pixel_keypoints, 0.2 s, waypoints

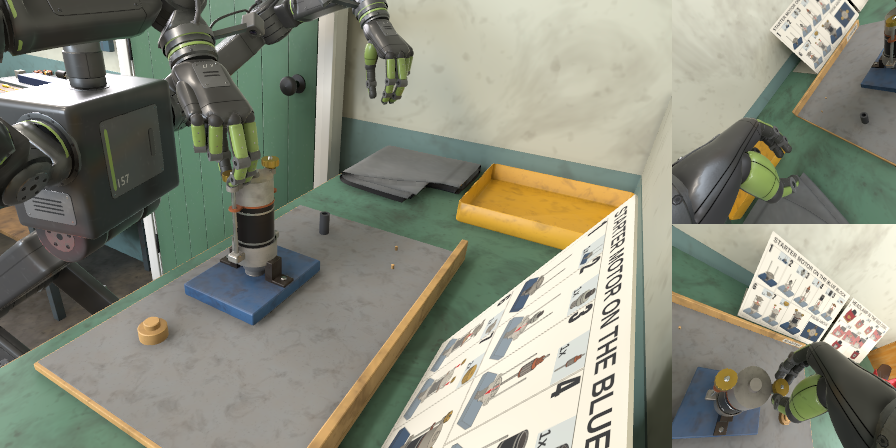R -135 -68 603, -5 89 46, 62 39 -69, 18, tips 15 31 124, 24 64 125, 6 64 125, -10 42 56, -22 41 51. L 90 -260 929, -5 89 46, -56 -40 72, 33, tips 15 -23 125, 24 -70 125, 6 -71 125, -10 -40 66, -22 -39 59. Base. Camera 427, 5 -89 -46

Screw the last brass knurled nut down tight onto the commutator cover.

R390279499384416494409427506t499497500i500503500m500503500r500500500l501499500 L549209500536303497551309502t500500500i500500500m500500500r500499499l500500499
